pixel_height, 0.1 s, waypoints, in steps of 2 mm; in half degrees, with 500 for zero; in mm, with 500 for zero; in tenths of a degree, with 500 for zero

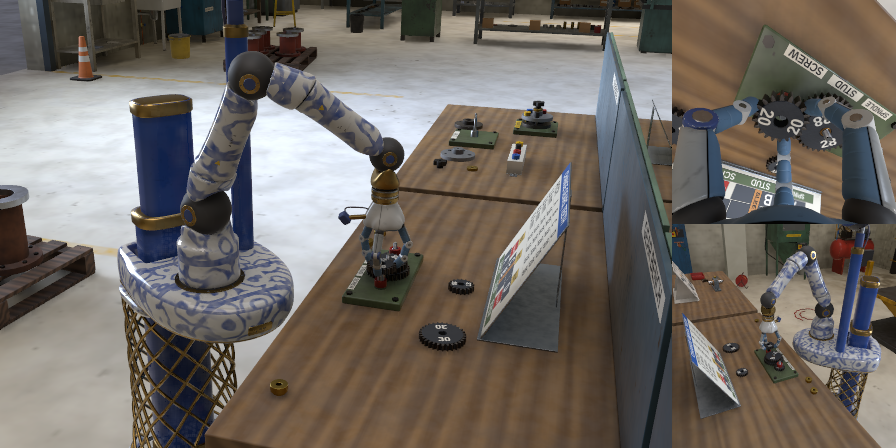R 110 709 1550, -1 100 -1, 29 1 96, 55, tips 0 -39 146, 29 17 145, -29 17 145. Base. Camera 1648, 0 37 93, 100 -1 0

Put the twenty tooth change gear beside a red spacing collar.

R381269461500500500485t500526491i477479488m523480488 B500500500
